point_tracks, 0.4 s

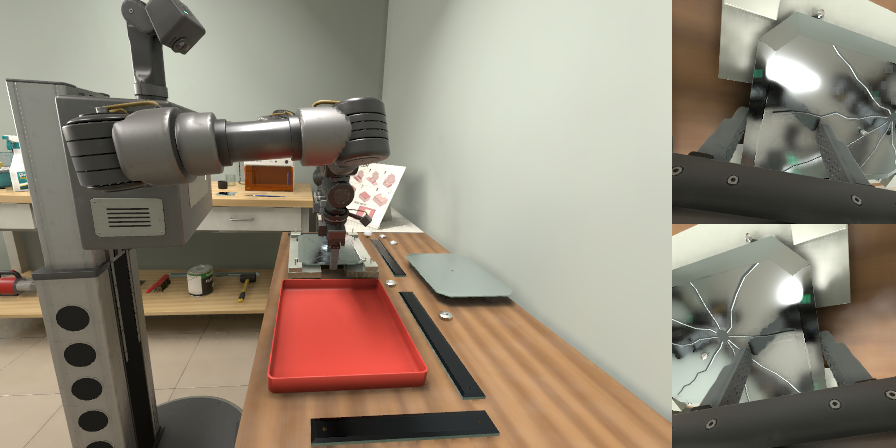R -11 94 911, -7 87 49, 11 50 -86, 74. L -37 39 1116, 0 100 -1, 13 -1 -99, 74. Base. Camera 366, 4 -97 -26
0: (334.1, 219.3, 0.852)
1: (329.6, 246.3, 0.952)
2: (332.8, 265.4, 0.871)
10: (324.6, 200.2, 1.116)
11: (325.9, 234.4, 1.069)
12: (323.4, 233.6, 1.162)
base: (0.000, 0.000, 0.000)

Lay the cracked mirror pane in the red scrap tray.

0: (334.1, 211.2, 0.850)
1: (329.5, 238.4, 0.951)
2: (332.6, 257.1, 0.873)
10: (325.0, 194.4, 1.108)
11: (326.1, 228.3, 1.059)
12: (323.7, 228.6, 1.150)
